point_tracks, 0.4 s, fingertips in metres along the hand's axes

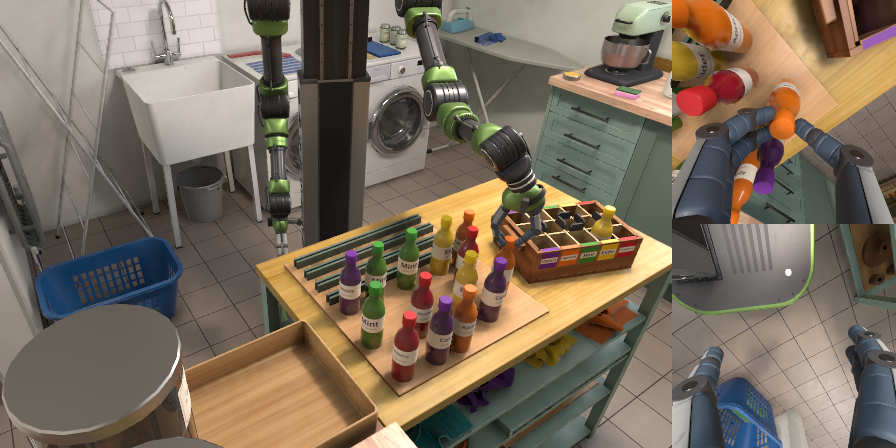R -205 93 1930, 0 88 48, 15 48 -87, 126, tips 0 -75 146, 12 74 147, -12 74 147. L 410 37 1198, -5 82 57, 96 20 -21, 18, tips 0 18 145, 12 -17 146, -12 -17 146. Base. Camera 1731, 1 -83 -56
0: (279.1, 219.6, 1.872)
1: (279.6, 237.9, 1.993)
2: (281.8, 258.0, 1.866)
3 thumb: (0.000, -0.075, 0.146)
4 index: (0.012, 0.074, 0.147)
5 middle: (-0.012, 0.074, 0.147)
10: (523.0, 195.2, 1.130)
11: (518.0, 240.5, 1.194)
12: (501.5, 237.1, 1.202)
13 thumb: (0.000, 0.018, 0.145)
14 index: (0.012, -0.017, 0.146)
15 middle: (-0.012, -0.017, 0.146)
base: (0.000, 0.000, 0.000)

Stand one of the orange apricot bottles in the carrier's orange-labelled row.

10: (533.9, 171.0, 1.104)
11: (524.7, 217.9, 1.170)
12: (514.8, 216.0, 1.174)
13 thumb: (0.000, -0.002, 0.136)
14 index: (0.012, 0.001, 0.140)
15 middle: (-0.012, 0.000, 0.141)
